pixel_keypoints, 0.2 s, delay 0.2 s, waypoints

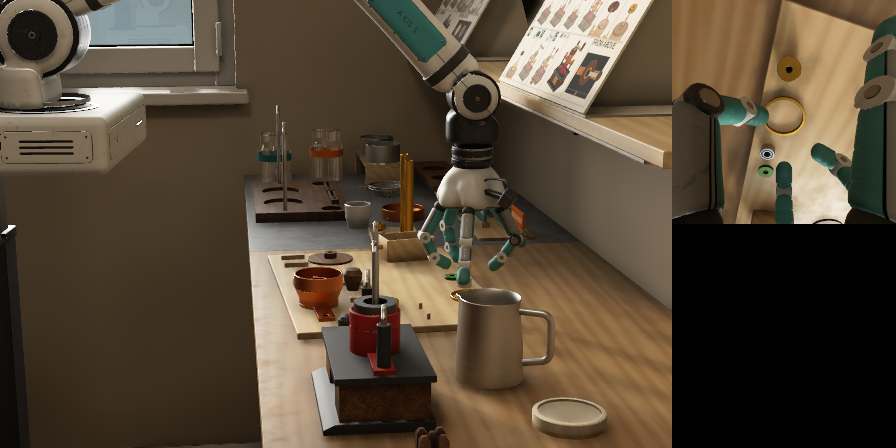R 200 60 1637, 1 97 23, -87 -10 49, 57, tips 0 -36 138, 108 -35 134, 21 30 138, -22 30 138, -113 -37 129. Base. Camera 488, -1 -97 -22

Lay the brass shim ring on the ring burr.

R634464504657587503608577504t500499501i503499497m500500500r500500500l500500500 B500499500
